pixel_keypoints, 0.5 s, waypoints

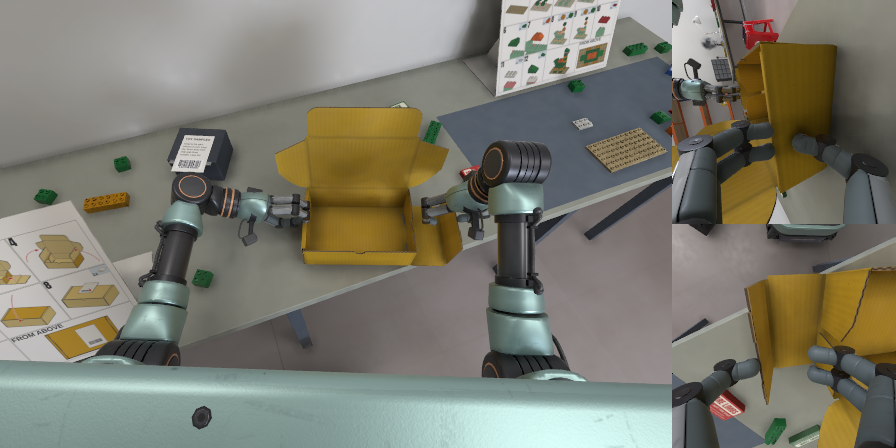R 234 -11 712, -14 33 93, -99 -6 -12, 46, tips 0 -32 130, 12 31 130, -12 31 131. L -65 -13 725, 90 18 40, -44 33 84, 16, tips 0 17 130, 12 -17 131, -12 -16 130. Base. Head 2 60. Camera 683, 0 -50 -87

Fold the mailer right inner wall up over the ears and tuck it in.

R663477562640508555613503545t500500501i500500500m500500500 L416479513468498503471493522t500496499i500521487m500509496
